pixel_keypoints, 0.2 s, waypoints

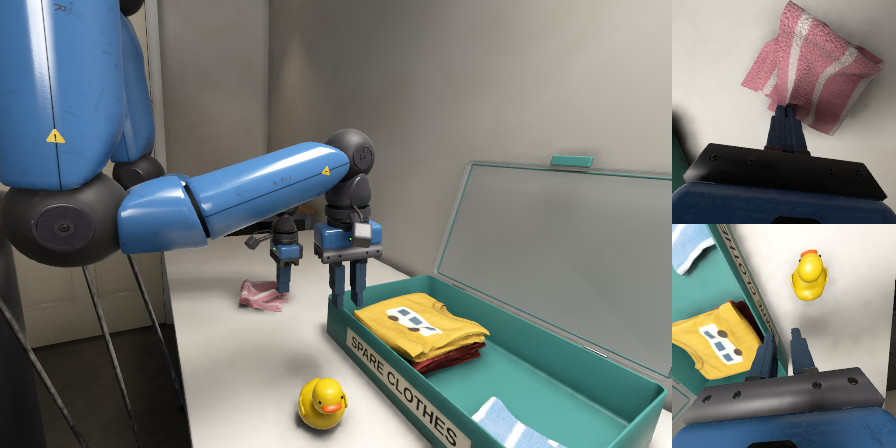R 18 119 506, 0 97 26, -94 9 -33, 22. L -139 165 829, -6 97 22, -45 -22 86, 2. Base. Camera 1169, 6 -97 -22

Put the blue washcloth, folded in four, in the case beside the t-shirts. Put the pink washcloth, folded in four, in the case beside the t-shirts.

R511501500 L446519498443582501447588494 B500500500
